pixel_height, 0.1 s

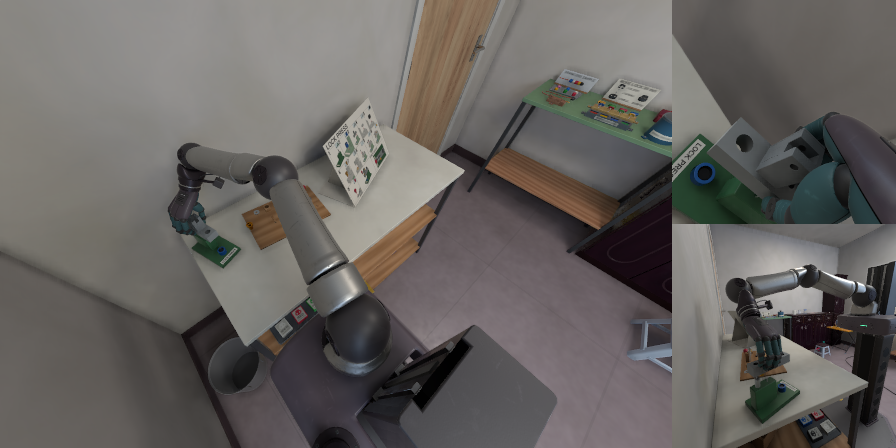R -465 662 484, -6 100 2, -41 -1 -91, 31, tips 16 24 124, 20 70 126, 4 69 125, -13 67 121, -28 65 109. Base. Camera 803, 0 80 60, 100 0 0

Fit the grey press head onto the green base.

R198228130500500500485t503542481i500475492m500488495r500495498l501501500
